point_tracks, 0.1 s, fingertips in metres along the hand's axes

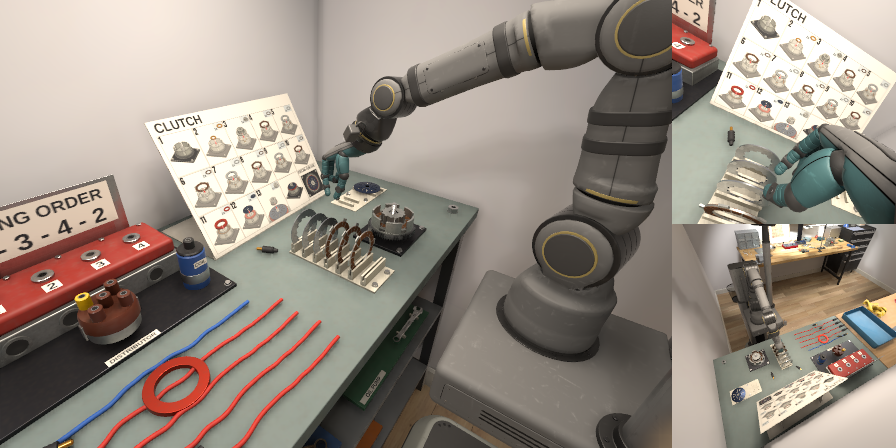R -7 -64 694, -14 94 30, -64 -32 70, 6, tips 13 26 105, 13 52 106, 5 36 63. Base. Camera 452, 3 -86 -51
0: (340.1, 129.8, 0.658)
1: (335.6, 192.9, 0.685)
2: (327.3, 189.6, 0.703)
3 thumb: (0.013, 0.026, 0.105)
4 index: (0.013, 0.052, 0.106)
5 middle: (0.005, 0.036, 0.063)
base: (0.000, 0.000, 0.000)

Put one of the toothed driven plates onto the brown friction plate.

0: (329.5, 135.3, 0.640)
1: (331.1, 197.5, 0.687)
2: (321.1, 193.7, 0.701)
3 thumb: (0.013, 0.026, 0.104)
5 middle: (0.005, 0.036, 0.062)
